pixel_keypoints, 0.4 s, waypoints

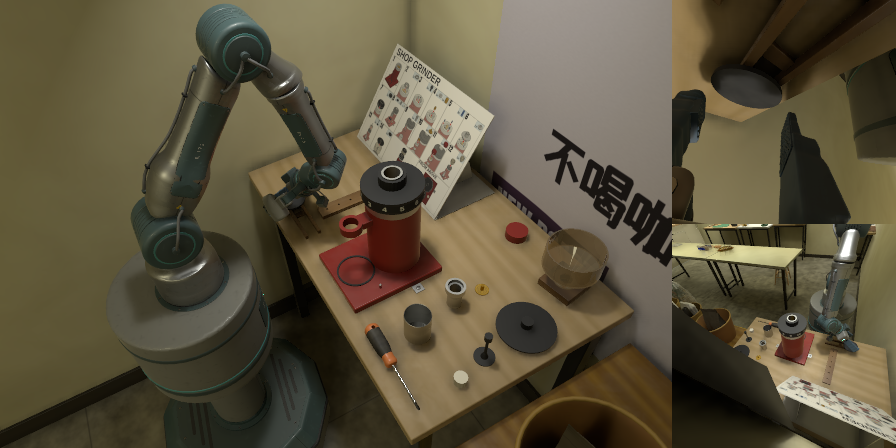R -159 -63 1363, -56 27 78, -57 56 -60, 85. Base. Camera 980, -10 -68 -73

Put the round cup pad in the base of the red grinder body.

R467446513455453510432483514 B500500500
